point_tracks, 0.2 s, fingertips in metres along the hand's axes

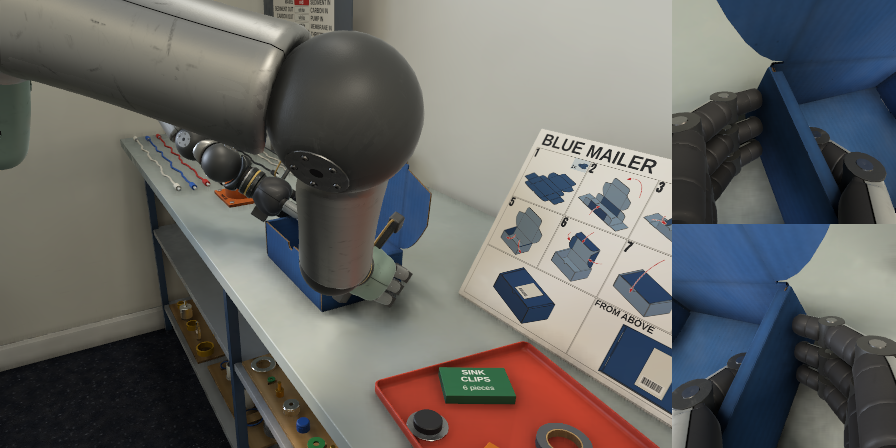R 73 82 901, 32 16 93, 77 53 -36, 14, tips 0 -17 143, 23 15 146, 0 15 146, -23 16 146. L -29 6 1084, 84 54 3, 0 5 -100, 16, tips 0 9 144, 23 -25 147, 0 -24 146, -23 -24 147. Base. Camera 1265, 0 -92 -39
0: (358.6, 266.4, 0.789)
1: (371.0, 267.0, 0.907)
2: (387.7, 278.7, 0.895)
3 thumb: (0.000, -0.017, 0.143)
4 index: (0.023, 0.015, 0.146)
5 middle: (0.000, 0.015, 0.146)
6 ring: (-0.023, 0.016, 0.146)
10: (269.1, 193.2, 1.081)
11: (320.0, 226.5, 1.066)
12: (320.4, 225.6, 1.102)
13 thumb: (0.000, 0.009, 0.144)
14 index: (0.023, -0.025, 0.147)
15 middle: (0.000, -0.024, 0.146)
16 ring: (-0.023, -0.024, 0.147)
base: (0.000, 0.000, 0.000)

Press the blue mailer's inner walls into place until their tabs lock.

0: (361.3, 277.2, 0.791)
1: (374.0, 275.5, 0.908)
2: (384.2, 282.1, 0.902)
3 thumb: (0.000, 0.008, 0.132)
4 index: (0.023, 0.001, 0.141)
5 middle: (0.000, 0.000, 0.141)
6 ring: (-0.023, 0.000, 0.141)
10: (269.6, 198.3, 1.092)
11: (319.9, 230.4, 1.077)
12: (320.8, 230.0, 1.097)
13 thumb: (0.000, -0.014, 0.132)
14 index: (0.023, -0.004, 0.140)
15 middle: (0.000, -0.006, 0.141)
16 ring: (-0.023, -0.004, 0.140)
